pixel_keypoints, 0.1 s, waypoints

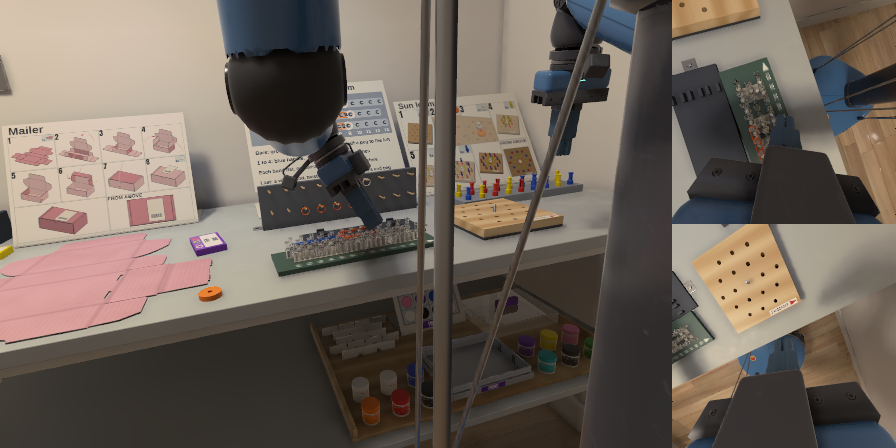R 380 -131 638, 8 91 42, 100 -7 -4, 2. L 63 -7 653, 55 83 13, -22 30 -93, 1. Base. Camera 250, -8 -96 -28

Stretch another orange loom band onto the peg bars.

R733271500714384501729383500 L497402503533493499535487507 B500500500
